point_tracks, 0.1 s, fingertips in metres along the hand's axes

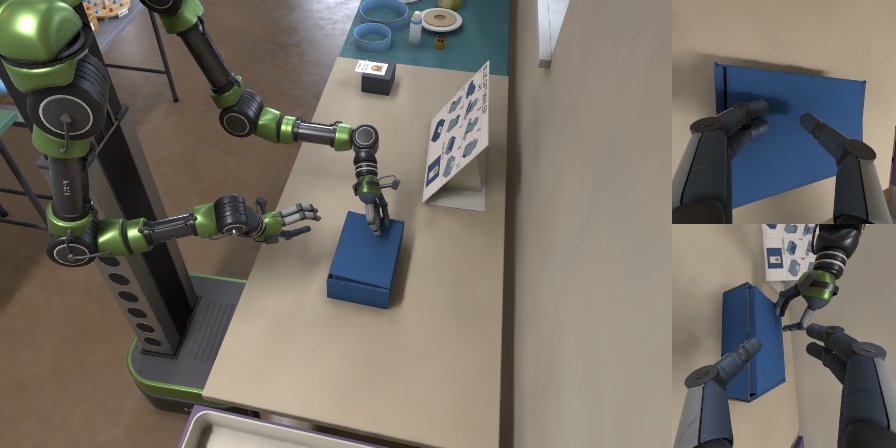R -69 -5 1396, 87 -11 49, 36 -55 -76, 48, tips 0 -33 145, 12 32 146, -12 32 146. L 119 7 1481, 27 89 37, -30 45 -84, 34, tips 0 26 146, 12 -26 147, -12 -24 146. Base. Camera 1243, -1 -66 -75
0: (265.2, 226.1, 1.337)
1: (304.2, 228.2, 1.422)
2: (312.7, 213.6, 1.370)
3 thumb: (0.000, -0.033, 0.145)
4 index: (0.012, 0.032, 0.146)
5 middle: (-0.012, 0.032, 0.146)
10: (367.6, 185.7, 1.436)
11: (376.2, 230.2, 1.458)
12: (380.7, 221.3, 1.504)
13 thumb: (0.000, 0.026, 0.146)
14 index: (0.012, -0.026, 0.147)
15 middle: (-0.012, -0.024, 0.146)
base: (0.000, 0.000, 0.000)

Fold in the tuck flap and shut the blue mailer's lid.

0: (265.5, 226.1, 1.338)
1: (304.5, 228.2, 1.422)
2: (313.1, 213.5, 1.370)
3 thumb: (0.000, -0.034, 0.146)
10: (366.8, 188.5, 1.446)
11: (375.1, 233.0, 1.467)
12: (379.8, 223.7, 1.514)
13 thumb: (0.000, 0.027, 0.146)
14 index: (0.012, -0.025, 0.146)
15 middle: (-0.012, -0.029, 0.147)
